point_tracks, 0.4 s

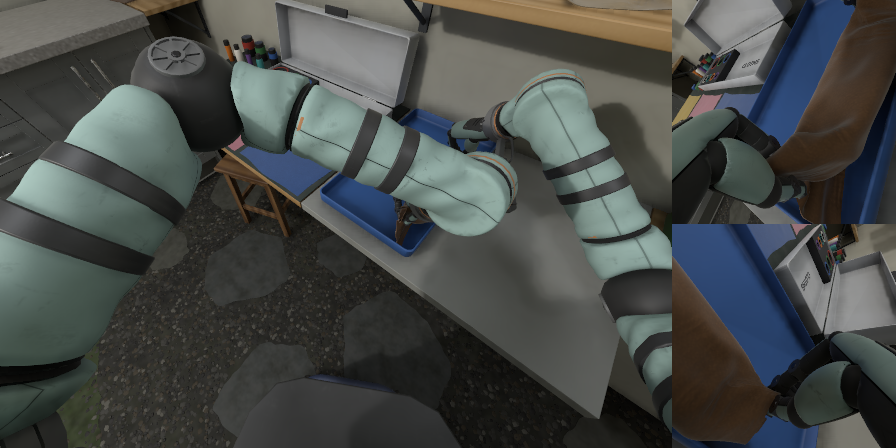R 273 -153 539, 27 36 89, -64 -62 45, 0, tips 11 34 104, 19 42 106, 6 38 103. L 133 -16 461, 4 55 84, 30 79 -53, 1, tips 11 -29 105, 18 -41 105, 4 -43 106. Base. Head 9 41. Camera 455, -4 -55 -83
0: (469.6, 112.9, 0.432)
1: (461.6, 156.4, 0.534)
2: (453.8, 151.9, 0.543)
3: (0.011, 0.034, 0.104)
4: (0.019, 0.042, 0.106)
5: (0.006, 0.038, 0.103)
10: (421.3, 167.8, 0.361)
11: (407.5, 218.6, 0.456)
12: (402.5, 210.2, 0.467)
13: (0.011, -0.029, 0.105)
14: (0.018, -0.041, 0.105)
15: (0.004, -0.043, 0.106)
base: (0.000, 0.000, 0.000)
head: (0.149, 0.719)

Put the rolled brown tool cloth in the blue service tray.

0: (460.5, 110.4, 0.452)
1: (452.8, 153.7, 0.555)
2: (445.3, 149.6, 0.564)
3: (0.016, 0.063, 0.089)
4: (0.015, 0.021, 0.095)
5: (0.004, 0.033, 0.100)
10: (410.4, 163.3, 0.381)
11: (399.3, 212.7, 0.476)
12: (394.7, 205.1, 0.486)
13: (0.017, -0.063, 0.089)
14: (0.015, -0.020, 0.093)
15: (0.004, -0.032, 0.100)
head: (0.147, 0.720)
